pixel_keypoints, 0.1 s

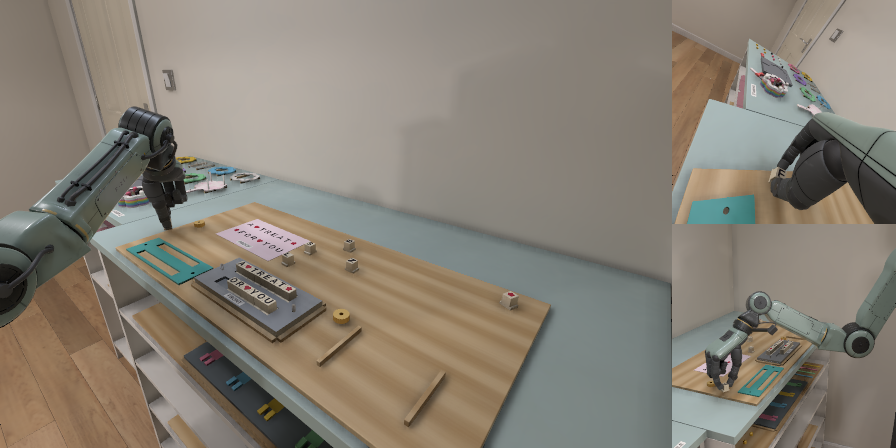R -400 -12 834, -1 89 45, -31 -43 85, 4, tips 19 39 148, 22 71 150, 8 53 86, -13 49 76. Base. Camera 1220, -1 -92 -40

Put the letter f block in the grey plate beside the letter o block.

R319403480330480485331476478t501503499i500498499m500500499r500500499 B500500500
